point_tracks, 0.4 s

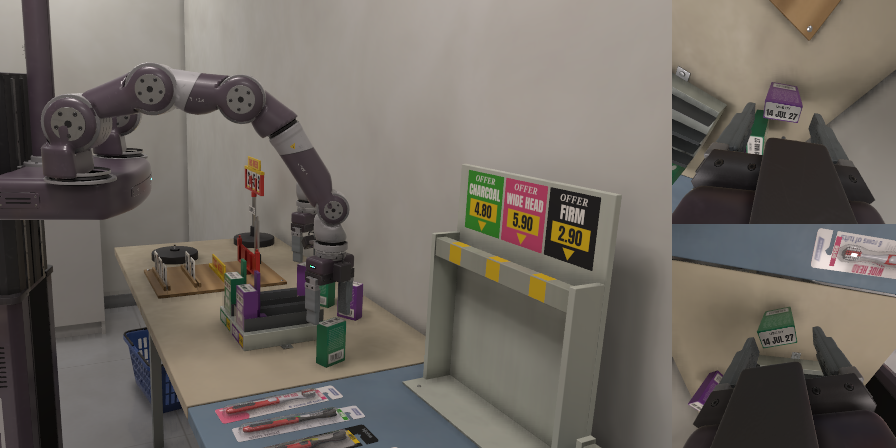R -15 184 1293, -3 98 21, -72 13 -69, 79. L -77 85 1728, -2 98 21, 60 -15 78, 79. Base. Camera 570, 3 -98 -21
0: (329.6, 255.8, 1.267)
1: (344.4, 306.4, 1.327)
2: (310.1, 317.0, 1.259)
10: (307.8, 211.1, 1.703)
11: (318.3, 250.1, 1.767)
12: (295.6, 257.0, 1.690)
base: (0.000, 0.000, 0.000)

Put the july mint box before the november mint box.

0: (331.8, 261.6, 1.275)
1: (345.8, 311.8, 1.333)
2: (313.1, 322.4, 1.267)
10: (307.8, 211.2, 1.702)
11: (318.2, 250.2, 1.766)
12: (295.5, 257.1, 1.689)
